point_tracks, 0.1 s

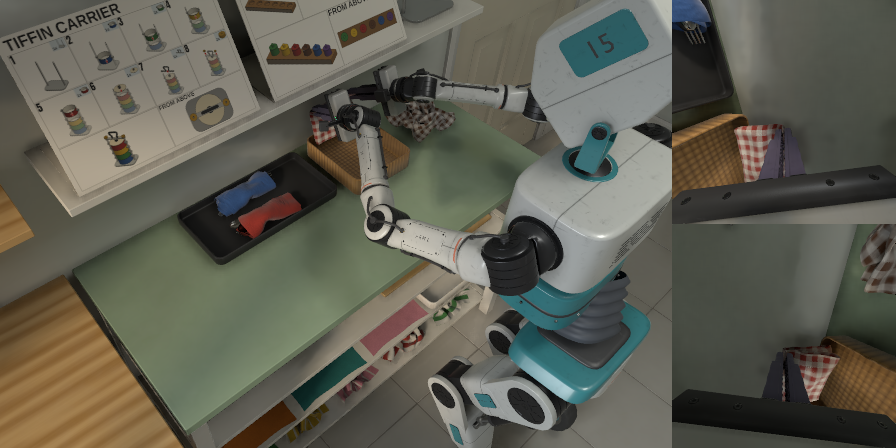R 49 -380 1710, -70 -11 70, 29 86 43, 5. L -49 -319 1651, -47 -26 84, -29 -86 -43, 4. Base. Camera 1942, 0 -67 -74
0: (383.2, 90.3, 1.626)
1: (350.6, 88.4, 1.705)
2: (353.0, 96.5, 1.715)
10: (337.6, 113.8, 1.550)
11: (316.1, 105.5, 1.646)
12: (318.7, 113.5, 1.657)
base: (0.000, 0.000, 0.000)

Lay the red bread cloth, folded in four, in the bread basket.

0: (383.9, 92.8, 1.629)
1: (351.9, 92.7, 1.710)
2: (354.0, 99.2, 1.718)
10: (338.6, 117.0, 1.553)
11: (317.6, 110.3, 1.652)
12: (320.0, 117.2, 1.660)
